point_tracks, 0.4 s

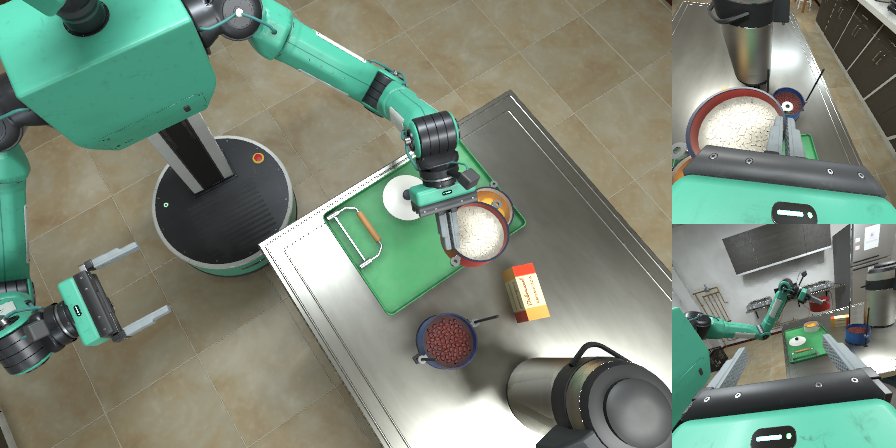R -316 93 748, 86 -46 21, 50 85 -17, 110. L 218 33 854, 23 91 35, -96 28 -8, 5. Base. Camera 1085, 0 -29 -96
0: (75.3, 314.9, 0.723)
1: (129.5, 245.1, 0.759)
2: (162.7, 313.0, 0.737)
10: (439.7, 181.3, 0.813)
11: (443.1, 242.3, 0.853)
12: (455.4, 238.6, 0.855)
base: (0.000, 0.000, 0.000)

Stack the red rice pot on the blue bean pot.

0: (74.9, 315.0, 0.723)
1: (129.2, 245.2, 0.759)
2: (162.4, 313.0, 0.737)
10: (447.7, 221.8, 0.754)
11: (443.7, 285.8, 0.794)
12: (454.8, 284.4, 0.795)
